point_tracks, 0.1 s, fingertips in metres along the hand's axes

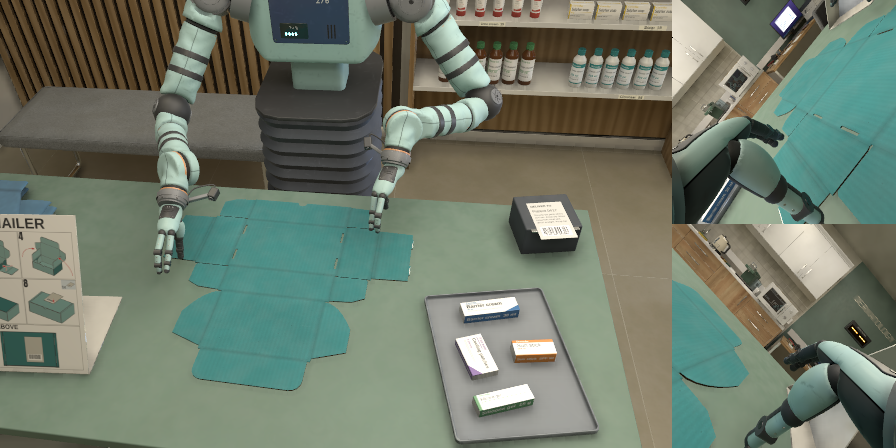R -333 76 1270, -1 98 22, -9 22 -97, 81, tips 13 -10 103, 18 89 104, 3 90 105. L 97 -17 1371, -2 86 52, 33 -48 81, 81, tips 13 11 103, 18 -89 104, 3 -90 105. Base. Camera 967, -4 -75 -67
0: (168.6, 202.4, 1.244)
1: (179.8, 253.8, 1.319)
2: (162.9, 267.4, 1.222)
3 thumb: (0.013, -0.010, 0.103)
4 index: (0.018, 0.089, 0.104)
5 middle: (0.003, 0.090, 0.105)
10: (382.5, 165.8, 1.309)
11: (385.0, 204.7, 1.412)
12: (372.6, 226.2, 1.330)
13 thumb: (0.013, 0.011, 0.103)
14 index: (0.018, -0.089, 0.104)
15 middle: (0.003, -0.090, 0.105)
base: (0.000, 0.000, 0.000)

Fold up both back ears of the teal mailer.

0: (167.9, 202.4, 1.245)
1: (179.1, 253.8, 1.320)
2: (162.1, 267.4, 1.222)
3 thumb: (0.013, -0.010, 0.104)
10: (381.6, 165.5, 1.310)
11: (384.2, 204.4, 1.412)
12: (371.7, 225.9, 1.330)
15 middle: (0.003, -0.089, 0.105)
base: (0.001, 0.007, -0.015)
